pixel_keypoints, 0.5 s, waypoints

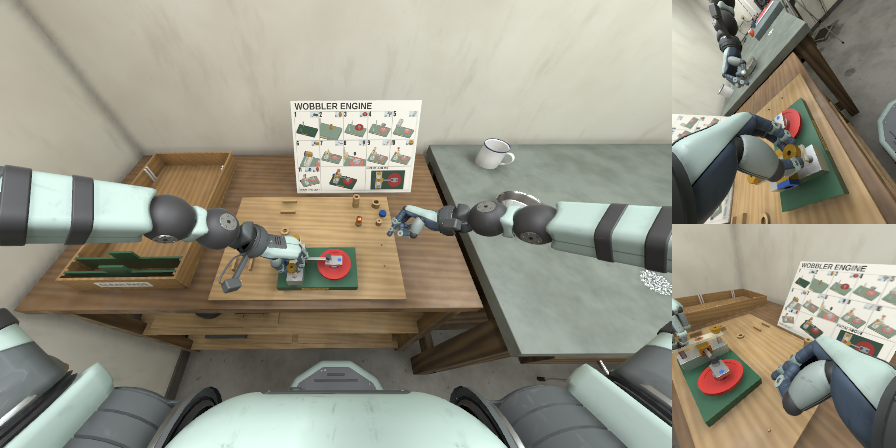R 137 24 554, -67 62 40, -35 -74 57, 0, tips 18 37 68, 14 41 105, 5 37 62, -9 34 56. L -105 103 528, 0 62 79, -95 23 -19, 17, tips 14 -24 105, 20 -53 106, 5 -55 106, -8 -34 54. Base. Head 0 53. Camera 596, 0 -60 -80

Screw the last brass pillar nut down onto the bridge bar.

R595465501t500500500i500500500m500500500r500500500 L445521500452559516457567486t499486496i498509497m500506497r500500497 B500500500
